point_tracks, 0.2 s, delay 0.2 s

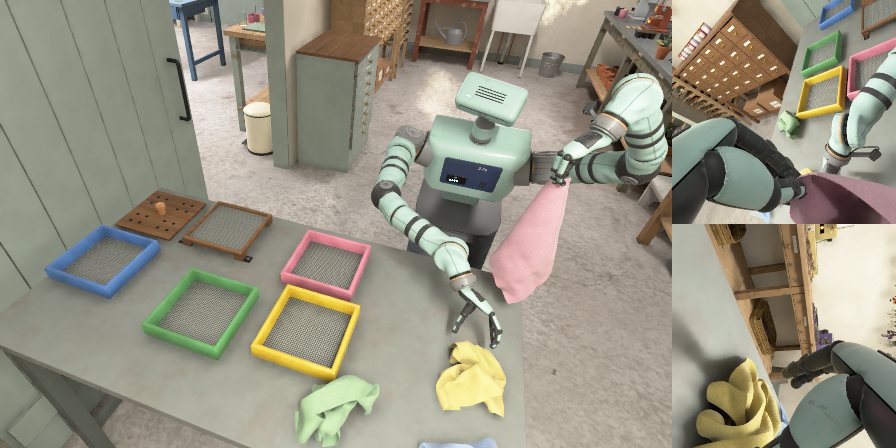R 334 270 945, -23 97 4, 81 22 -55, 79, tips 13 -7 104, 18 85 105, 3 85 106. L 486 -96 848, -5 78 63, 90 -24 37, 0, tips 15 -37 104, 17 -47 105, 4 -38 104. Base. Camera 858, 4 -77 -63
0: (485.6, 287.0, 0.941)
1: (453.2, 327.5, 0.973)
2: (494.4, 342.9, 0.918)
3: (0.013, -0.007, 0.104)
4: (0.018, 0.085, 0.105)
5: (0.003, 0.085, 0.106)
10: (584.0, 127.3, 0.773)
11: (562.3, 178.0, 0.852)
12: (556.0, 179.8, 0.845)
13: (0.015, -0.037, 0.104)
14: (0.017, -0.047, 0.105)
15: (0.004, -0.038, 0.104)
base: (0.000, 0.000, 0.000)

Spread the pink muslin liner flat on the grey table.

0: (485.4, 286.2, 0.941)
1: (453.1, 326.8, 0.973)
2: (494.3, 342.1, 0.919)
3: (0.013, -0.007, 0.105)
4: (0.018, 0.085, 0.106)
5: (0.003, 0.085, 0.105)
10: (584.0, 127.4, 0.773)
11: (562.3, 178.0, 0.852)
12: (556.0, 179.9, 0.844)
13: (0.017, -0.067, 0.087)
14: (0.016, -0.027, 0.095)
15: (0.004, -0.030, 0.099)
